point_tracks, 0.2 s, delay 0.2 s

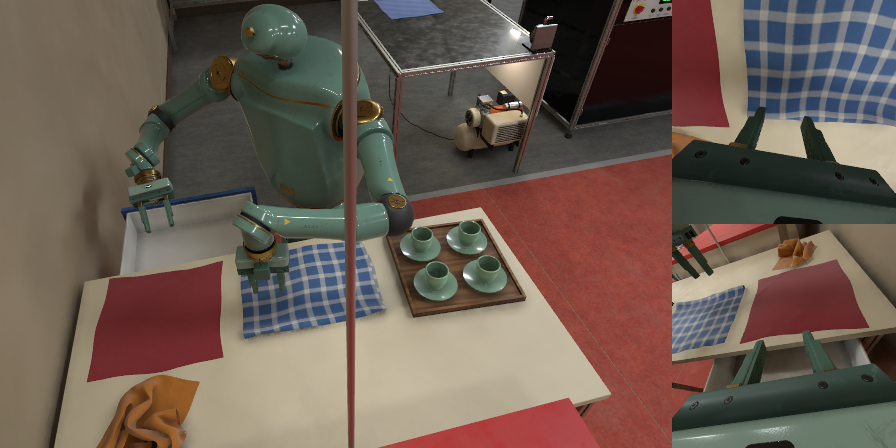R -477 2 1281, 32 91 -27, -94 29 -17, 51. L -156 145 1098, 3 71 70, 100 -5 2, 50. Base. Camera 1774, -2 -72 -69
0: (148.6, 184.5, 1.313)
1: (171.6, 220.1, 1.287)
2: (145.0, 227.6, 1.275)
10: (260.6, 250.7, 1.015)
11: (282.8, 284.8, 1.099)
12: (252.5, 286.5, 1.098)
base: (0.000, 0.000, 0.000)

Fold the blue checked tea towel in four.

0: (173.0, 185.6, 1.229)
1: (211.4, 214.3, 1.225)
2: (190.0, 230.8, 1.229)
10: (260.6, 250.7, 1.014)
11: (282.8, 284.7, 1.099)
12: (252.6, 286.4, 1.098)
base: (0.000, 0.000, -0.001)
